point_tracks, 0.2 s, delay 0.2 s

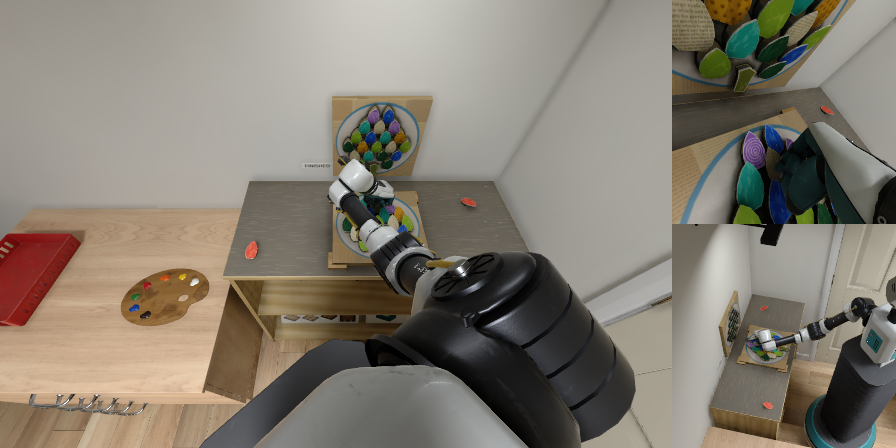R 139 -67 937, 0 61 79, 87 -40 30, 0, tips 21 44 80, 18 47 124, 6 43 75, -10 40 66, -22 38 60. Base. Head -40 52. Camera 747, 0 -61 -79
0: (379.3, 178.1, 0.842)
1: (372.6, 204.9, 0.934)
2: (377.3, 202.7, 0.940)
3: (0.021, 0.044, 0.080)
4: (0.018, 0.047, 0.124)
5: (0.006, 0.043, 0.075)
6: (-0.010, 0.040, 0.066)
7: (-0.022, 0.038, 0.060)
base: (0.000, 0.000, 0.000)
head: (-0.699, 0.907)

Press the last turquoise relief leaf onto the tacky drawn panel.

0: (365.2, 176.6, 0.836)
1: (359.8, 203.8, 0.927)
2: (364.6, 201.7, 0.933)
4: (0.017, 0.049, 0.125)
head: (-0.698, 0.906)
